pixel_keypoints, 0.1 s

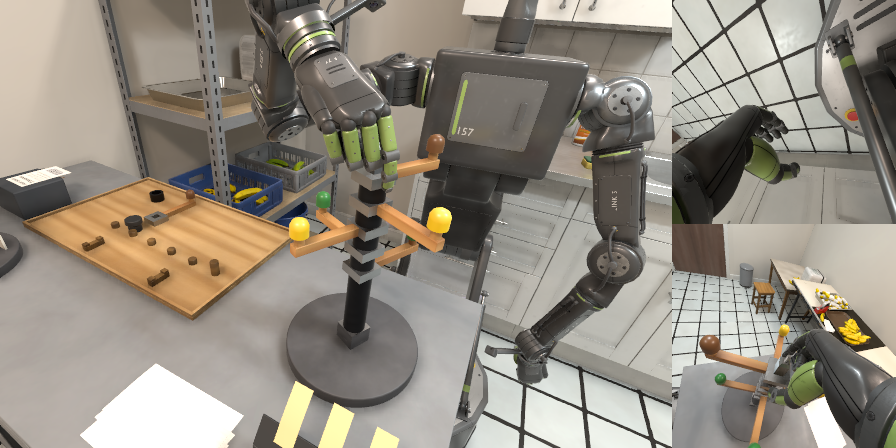R 43 -65 419, 21 78 59, 44 46 -77, 34, tips 15 13 124, 15 80 126, 7 44 74, -10 40 66, -21 40 59. L 568 422 1061, 30 3 95, -16 -98 8, 50, tips 15 -14 125, 21 -79 126, 4 -80 125, -12 -80 122, -28 -82 109. Base. Camera 1327, 7 -86 -51

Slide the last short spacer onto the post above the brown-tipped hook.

R515262495523407492545427500t500502500i500498500m500500500r500500499l501500501 L689723500678686500683716500t500501500i500500500m500501500r500500500l500500500 B500500500
